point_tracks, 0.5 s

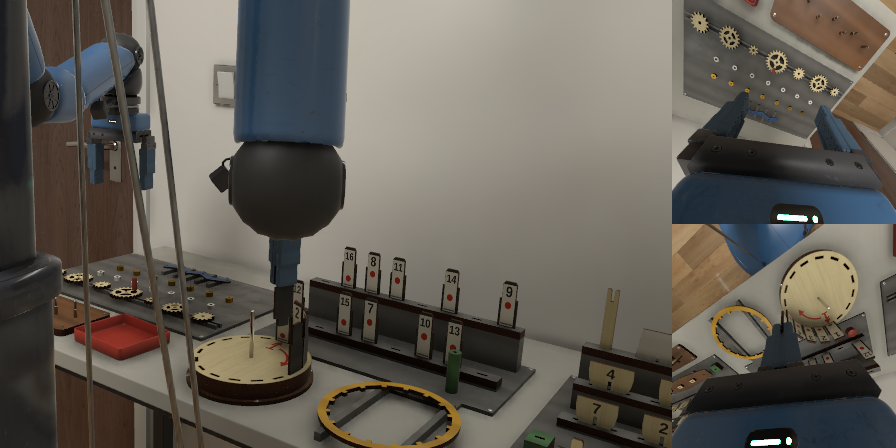R -69 67 949, -5 97 22, -61 -21 77, 3. L -392 -81 1313, -6 97 22, -95 -12 29, 94. Base. Camera 455, 6 -97 -22
0: (286.1, 184.4, 0.922)
1: (287.5, 276.4, 0.940)
2: (278.0, 271.8, 0.957)
10: (119.8, 112.6, 1.286)
11: (93.8, 175.7, 1.329)
12: (147.8, 182.1, 1.296)
base: (0.000, 0.000, 0.000)

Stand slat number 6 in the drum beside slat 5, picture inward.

0: (280.5, 236.5, 0.937)
1: (281.1, 325.7, 0.955)
2: (273.5, 320.9, 0.971)
10: (120.1, 112.7, 1.287)
11: (94.0, 175.8, 1.329)
12: (148.1, 182.1, 1.296)
